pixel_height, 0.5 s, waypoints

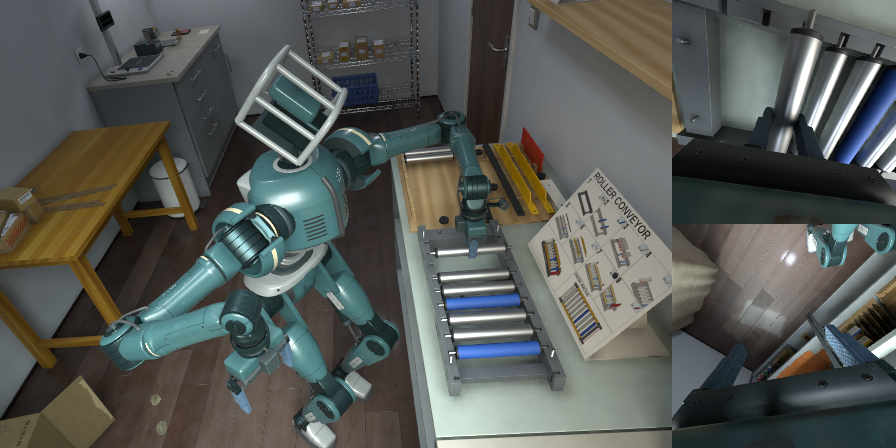R -228 770 515, 0 100 0, 60 0 80, 110. L 278 869 961, 1 100 0, -1 0 -100, 31. Base. Camera 972, -7 61 79, 99 12 0

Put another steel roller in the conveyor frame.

R266381202 L470250096500500500469 B500500500
